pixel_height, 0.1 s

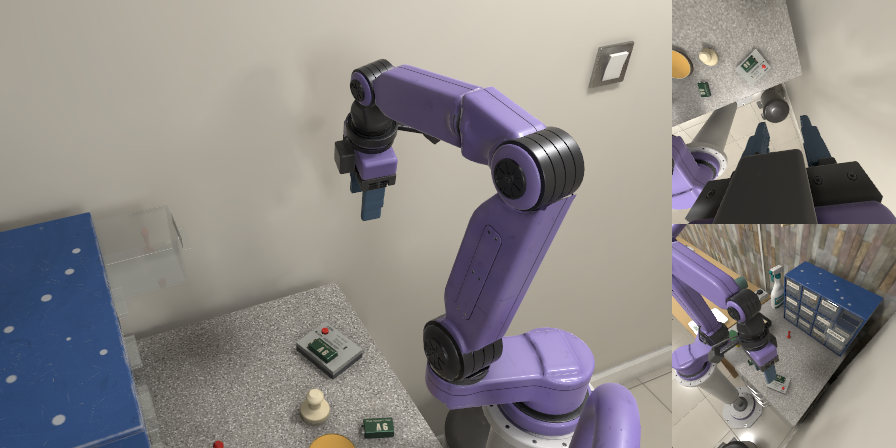R 49 574 809, -1 97 23, -27 -23 94, 46. Camera 878, 1 61 79, 100 -1 0

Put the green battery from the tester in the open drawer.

R351229257496536514500
